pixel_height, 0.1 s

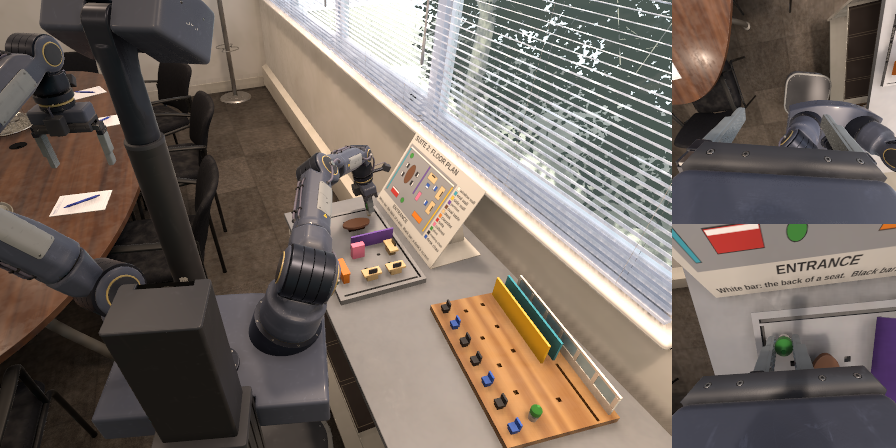R 105 900 1244, 19 98 5, 31 -1 -95, 22. L -559 444 804, 0 100 0, 100 0 8, 110. Base. Camera 958, -1 62 79, 100 2 0

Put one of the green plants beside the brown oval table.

R368208050500500500478 L081159513
